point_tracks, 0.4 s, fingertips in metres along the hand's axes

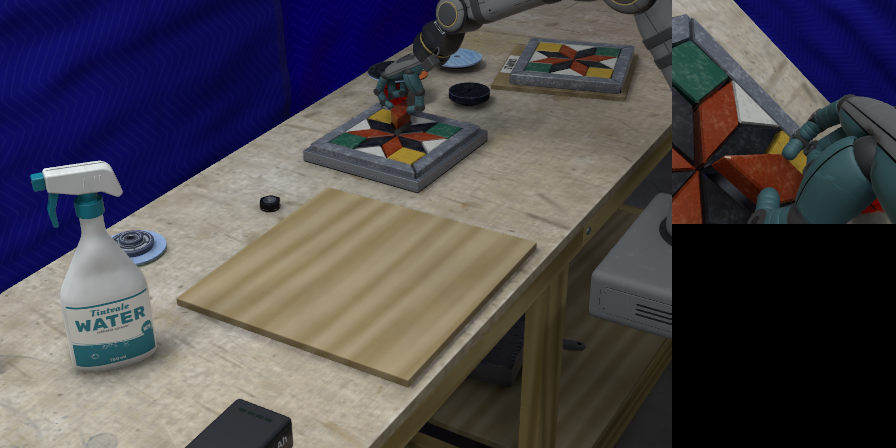R 110 -193 1865, 2 89 46, -82 -25 52, 17, tips 14 18 92, 15 58 92, 5 38 53. Base. Camera 802, -4 -87 -49
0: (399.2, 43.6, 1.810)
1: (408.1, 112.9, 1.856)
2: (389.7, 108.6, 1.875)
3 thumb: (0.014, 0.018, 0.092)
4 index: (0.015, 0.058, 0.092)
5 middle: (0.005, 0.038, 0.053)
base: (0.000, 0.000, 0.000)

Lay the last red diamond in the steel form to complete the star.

0: (398.7, 48.6, 1.814)
1: (404.6, 116.6, 1.864)
2: (393.8, 114.2, 1.875)
3 thumb: (0.015, 0.026, 0.089)
4 index: (0.016, 0.048, 0.089)
